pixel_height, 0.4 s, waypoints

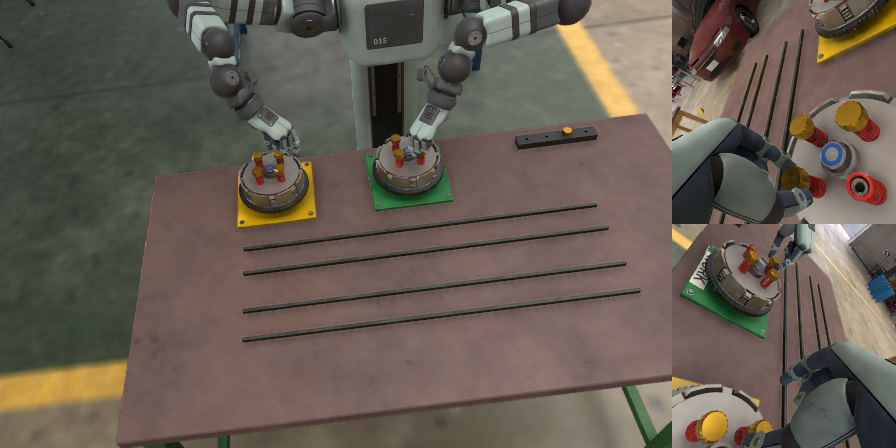R -200 894 949, 0 100 1, 91 0 -41, 35, tips 12 6 105, 12 72 106, 5 36 62, -9 34 55. L 113 935 959, 0 100 0, 66 -1 75, 8, tips 12 -24 104, 14 -54 105, 5 -36 56, -8 -34 50. Base. Camera 1052, -7 78 63, 100 9 0

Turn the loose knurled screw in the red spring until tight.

R282148158500500500501t500500500i500500500m500500499r500500499 L420149118500524501492t505471487i504529486m500499497r500499498 B500500500
